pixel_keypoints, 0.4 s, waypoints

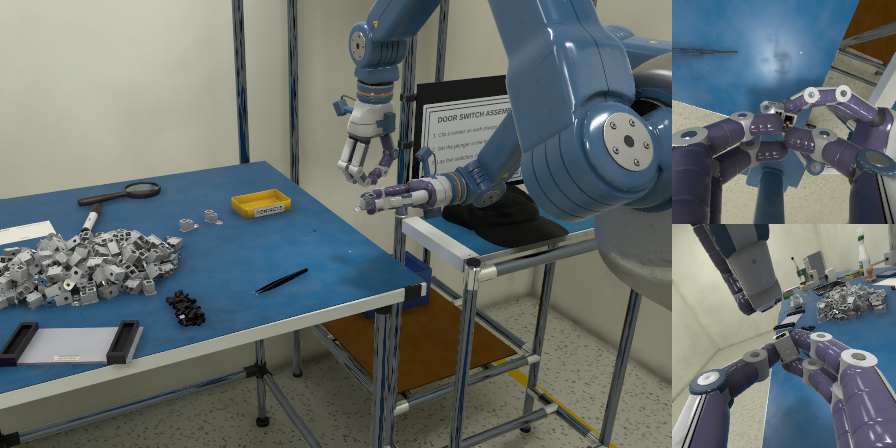R 67 -36 1172, -88 18 -43, -45 -6 89, 2, tips 0 -11 145, 12 13 148, -12 5 144. L 57 -70 1151, -3 89 46, 72 -30 63, 0, tips 0 9 129, 12 -9 131, -12 -4 129. Camera 564, 1 -92 -40

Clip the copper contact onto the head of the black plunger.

R594451500540468502535468498t500507497i500491497m500499500 L540338500541435501531442498t500496498i500506497m500500500
